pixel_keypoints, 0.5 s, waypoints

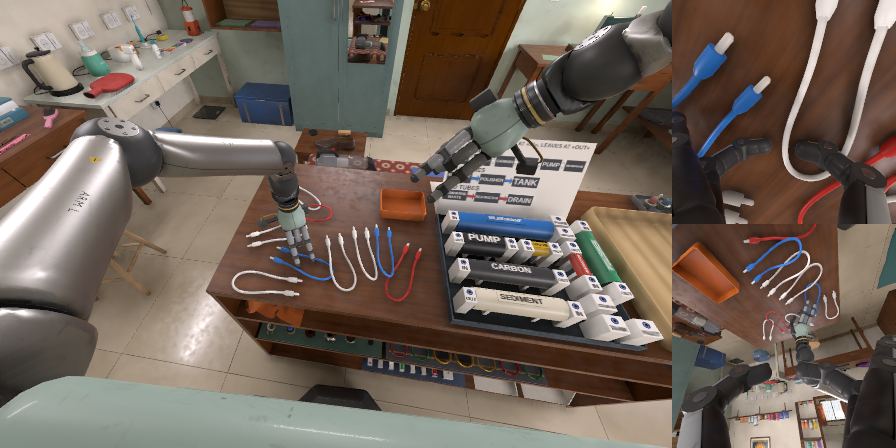R 191 -119 475, -56 30 77, -50 62 -60, 24, tips 0 -22 129, 23 101 131, 0 20 131, -23 101 131. L -129 46 807, 2 67 75, -38 -69 62, 23, tips 0 21 127, 23 -102 129, 0 -20 130, -23 -102 129. Base. Head 6 50. Camera 1473, 0 -63 -77

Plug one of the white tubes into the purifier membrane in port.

R665348502601397505595415498t500500500i500502498m500500500r500502498 L454481502458515497460526505t500496502i500500500m500507500r500500500 B500500500
